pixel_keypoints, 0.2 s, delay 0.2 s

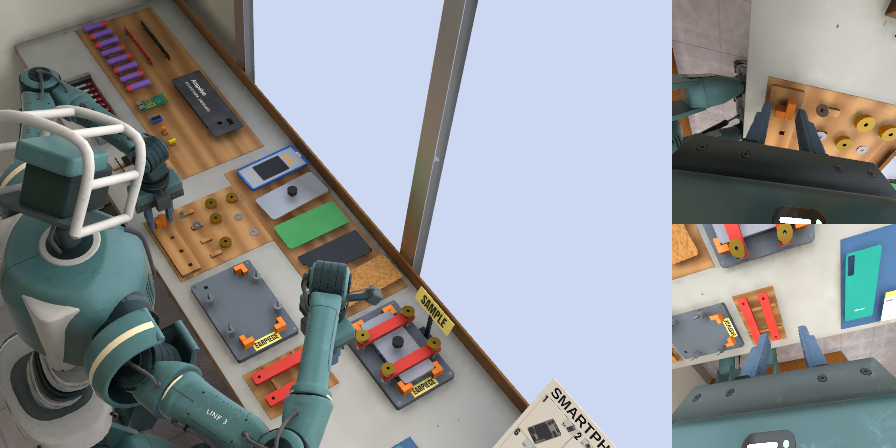R -20 227 1590, -4 64 76, 53 66 -53, 40. L -395 -10 1971, -5 64 76, 84 -39 38, 34. Base. Camera 1545, 5 -64 -77

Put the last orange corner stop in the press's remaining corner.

R491629500 L319440502 B500500500
